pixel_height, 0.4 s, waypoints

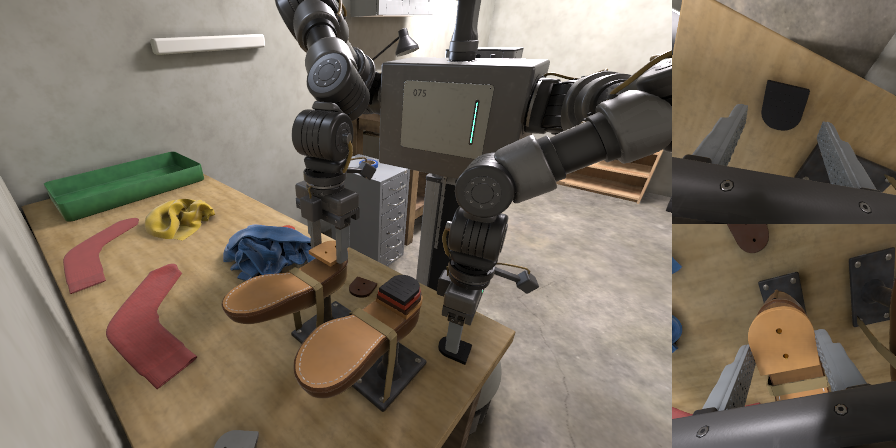R -25 348 525, 0 100 0, 71 0 -71, 58. L 207 484 447, 0 100 0, -53 0 -85, 69. Base. Camera 537, -2 49 87, 100 3 0

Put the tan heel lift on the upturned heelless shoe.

R328255172500500500489 L457329053 B500500500
